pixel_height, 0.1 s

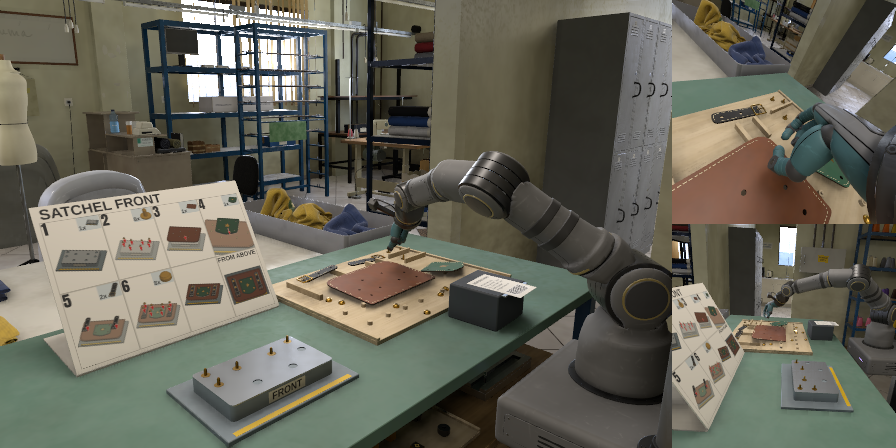R 139 374 1244, -32 93 20, 43 -5 90, 5, tips 15 27 91, 15 52 91, 6 36 62. Base. Camera 450, 0 24 97, 100 1 0

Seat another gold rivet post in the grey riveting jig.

R401242076501513498501t500500500i500500500m500500500 B500500500
